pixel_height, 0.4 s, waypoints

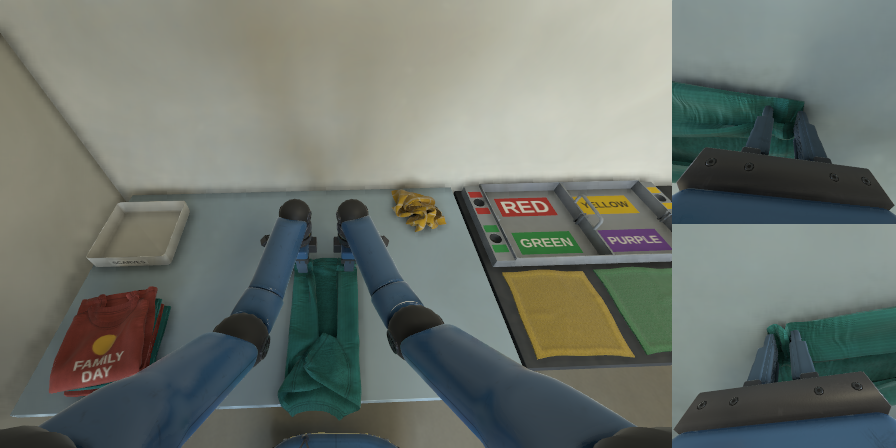R 38 782 503, 0 100 1, -1 1 -100, 20. L -98 781 503, 1 100 0, 1 0 100, 30. Base. Head 0 50. Camera 819, 0 76 64, 100 0 0

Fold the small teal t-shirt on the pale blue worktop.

R348265035500500499485 L302265033500500501481 B500500500 E500500
